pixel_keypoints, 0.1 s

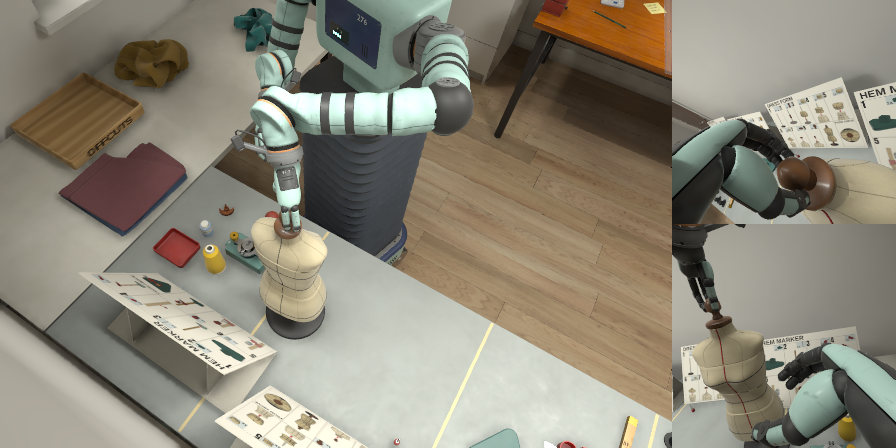R -123 -168 1118, 52 84 15, -76 54 -37, 50, tips 13 8 105, 17 71 105, 3 70 105. L -92 -15 928, -3 52 85, -28 -82 49, 33, tips 12 -17 104, 20 -62 105, 5 -62 105. Base. Camera 1263, 3 -53 -85

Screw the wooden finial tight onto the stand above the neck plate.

R418323500459379501433403499t500500500i500500500m500500500 L448430501443471499460502502t500500500i500500500m500501500 B500500500
